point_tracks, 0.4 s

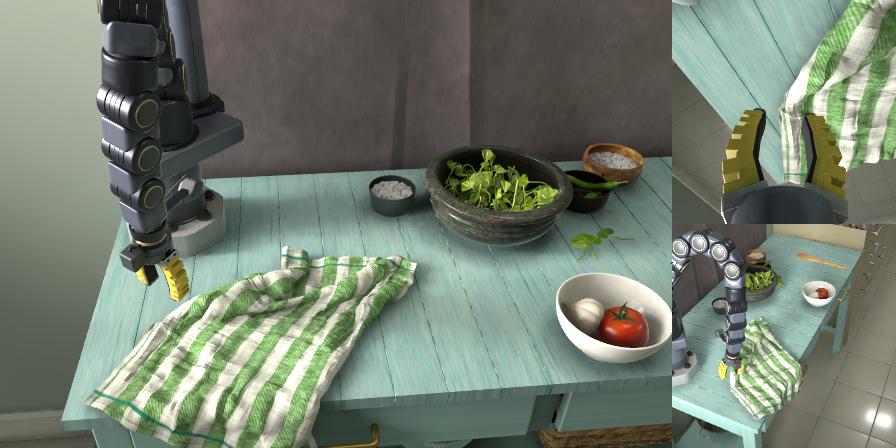R -238 78 897, -2 69 72, 85 39 -35, 36. Camera 669, 0 -81 -58
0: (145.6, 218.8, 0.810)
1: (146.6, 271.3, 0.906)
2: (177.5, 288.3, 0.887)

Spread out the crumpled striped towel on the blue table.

0: (189.0, 198.4, 0.814)
1: (176.9, 258.5, 0.901)
2: (216.4, 259.1, 0.905)
